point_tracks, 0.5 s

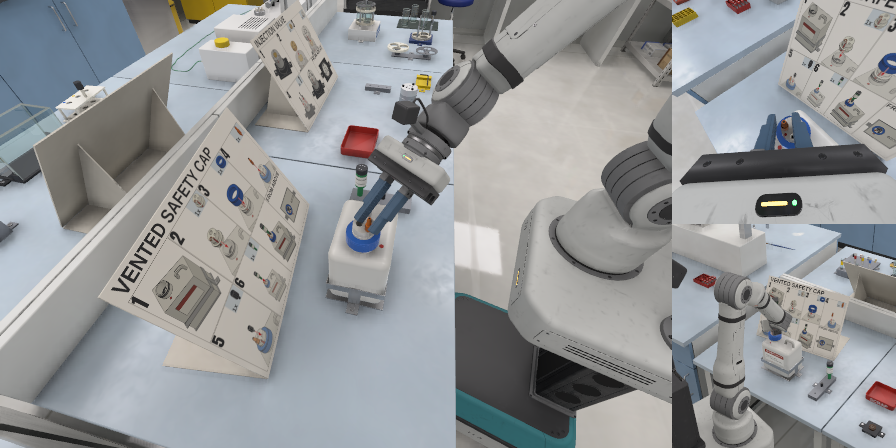R 52 -5 482, -58 79 18, -63 -58 51, 22. Base. Camera 582, 0 -65 -76
0: (417.3, 155.2, 0.460)
1: (378.0, 227.5, 0.471)
2: (359.5, 212.0, 0.493)
base: (0.000, 0.000, 0.000)

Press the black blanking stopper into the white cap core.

0: (428.1, 134.9, 0.456)
1: (386.9, 207.6, 0.466)
2: (368.2, 192.8, 0.488)
